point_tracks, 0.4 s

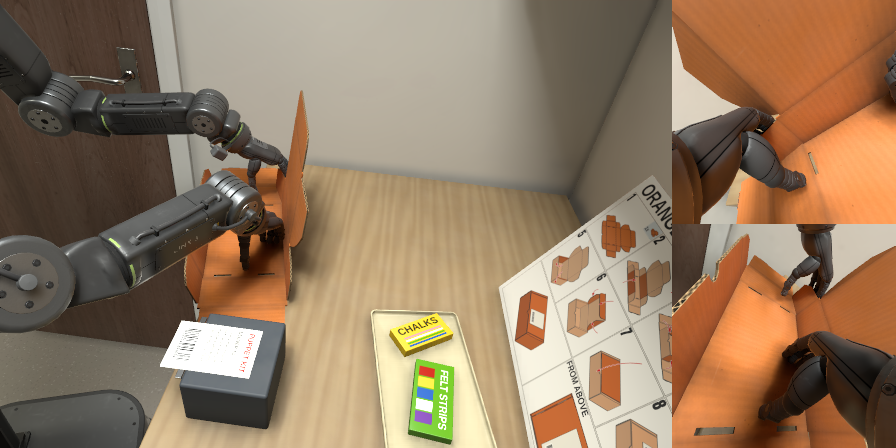R -148 49 876, -7 80 60, 31 -56 77, 69, tips 13 -1 104, 18 81 106, 4 80 105, -11 81 102, -22 81 89. L -139 -77 1006, 3 80 60, -97 17 -19, 59, tips 12 -7 105, 17 -79 106, 3 -77 105, -11 -77 102, -23 -77 91. Base. Camera 1442, 7 -79 -60
0: (252.5, 195.3, 0.804)
1: (243.9, 264.5, 0.841)
2: (265.0, 235.5, 0.910)
3: (0.013, -0.001, 0.104)
4: (0.018, 0.081, 0.106)
5: (0.004, 0.080, 0.105)
6: (-0.011, 0.081, 0.102)
7: (-0.022, 0.081, 0.089)
10: (262.9, 134.9, 0.934)
11: (251.0, 189.4, 0.999)
12: (287.8, 183.5, 1.014)
13: (0.012, -0.007, 0.105)
14: (0.017, -0.079, 0.106)
15: (0.003, -0.077, 0.105)
16: (-0.011, -0.077, 0.102)
17: (-0.023, -0.077, 0.091)
base: (0.000, 0.000, 0.000)

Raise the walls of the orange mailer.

0: (254.9, 199.7, 0.810)
1: (246.0, 268.3, 0.847)
2: (267.1, 239.2, 0.916)
3: (0.013, -0.002, 0.104)
5: (0.003, 0.081, 0.105)
7: (-0.023, 0.082, 0.089)
10: (268.9, 134.8, 0.964)
11: (268.3, 186.2, 1.039)
12: (296.7, 177.5, 1.046)
13: (0.013, -0.015, 0.104)
14: (0.017, -0.071, 0.106)
15: (0.003, -0.071, 0.105)
16: (-0.011, -0.072, 0.102)
17: (-0.023, -0.074, 0.092)
